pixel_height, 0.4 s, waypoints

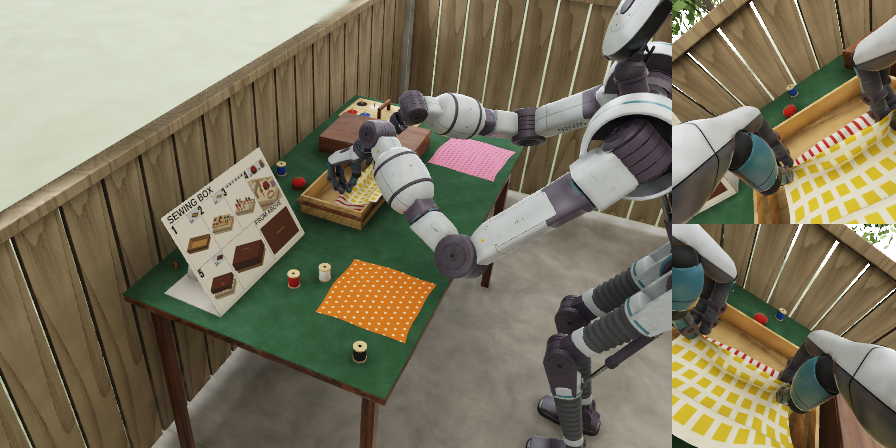R 132 1078 1862, -2 100 -4, -89 1 45, 0, tips 21 48 153, 31 64 155, 6 62 153. L 32 1072 1709, 1 100 0, 89 -1 -45, 0, tips 22 -43 153, 30 -61 154, 6 -59 154. Base. Camera 1158, 0 58 81, 100 -1 0

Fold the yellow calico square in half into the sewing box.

R364166063500500501501t502523491i498482492m500495497 L334189065500500501500t501484495i499510496m500504497
